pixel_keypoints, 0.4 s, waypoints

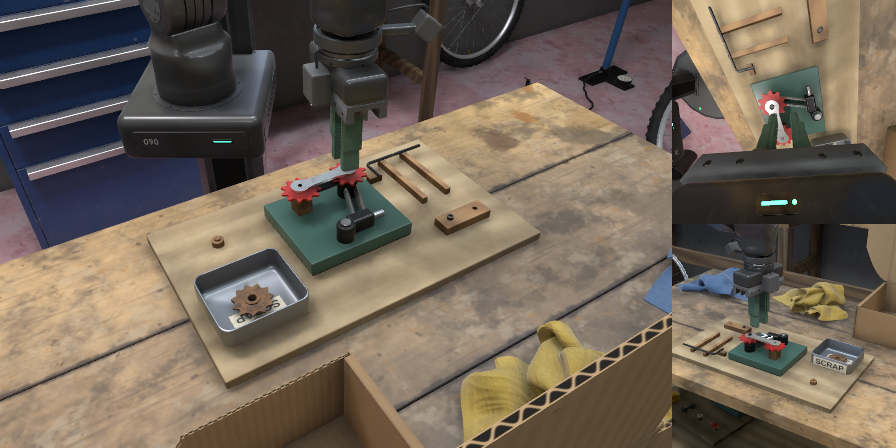R 11 -82 689, -1 77 64, 36 60 -71, 18. Camera 491, 0 -76 -65

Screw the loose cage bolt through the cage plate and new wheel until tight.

R578253480573386483565412482
